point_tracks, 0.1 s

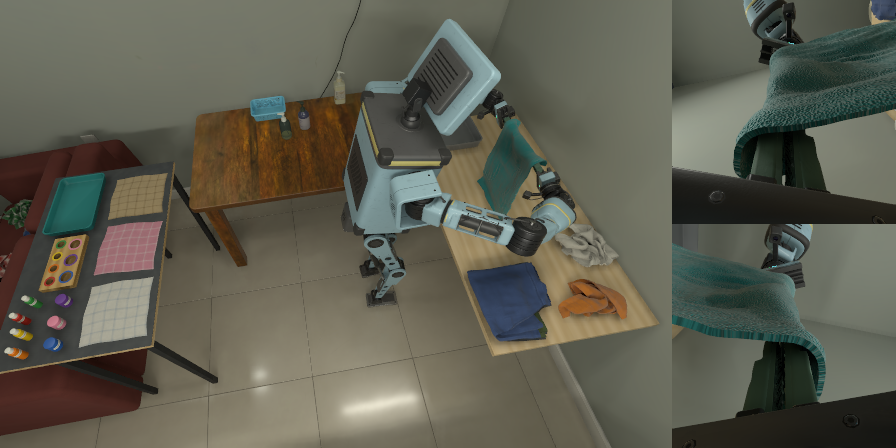R 776 -241 1380, -15 -84 52, -46 -41 -79, 4. L 747 -400 1490, 16 81 -57, 46 45 76, 5. Base. Camera 2207, -4 -55 -83
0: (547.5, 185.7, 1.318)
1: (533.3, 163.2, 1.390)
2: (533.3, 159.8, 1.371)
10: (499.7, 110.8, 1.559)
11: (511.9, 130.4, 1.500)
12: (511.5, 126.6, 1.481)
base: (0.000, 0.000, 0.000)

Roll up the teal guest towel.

0: (547.6, 186.9, 1.325)
1: (533.0, 164.4, 1.396)
2: (533.7, 161.4, 1.379)
10: (499.6, 112.7, 1.567)
11: (511.3, 132.0, 1.506)
12: (511.6, 128.6, 1.491)
